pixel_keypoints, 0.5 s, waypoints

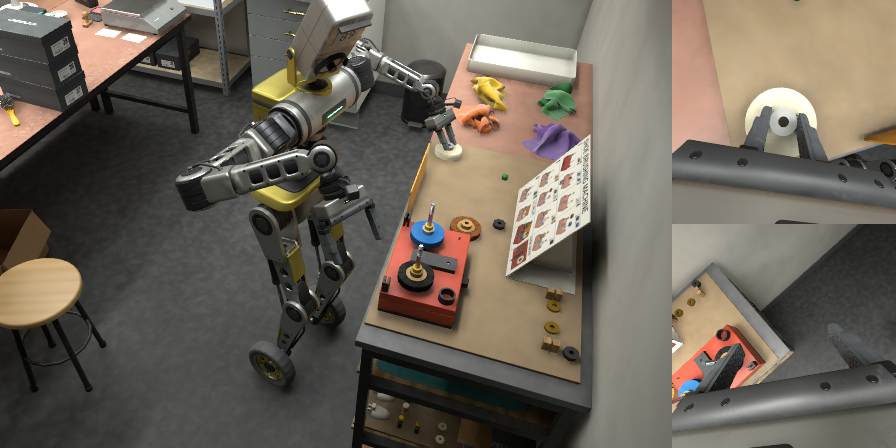R 47 48 1255, 35 90 24, -75 43 -51, 110. L 408 -286 2092, 40 88 27, -68 48 -55, 33. Base. Camera 1232, 3 -74 -67

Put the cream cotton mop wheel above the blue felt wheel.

L601327488610378490617370487 B500500500
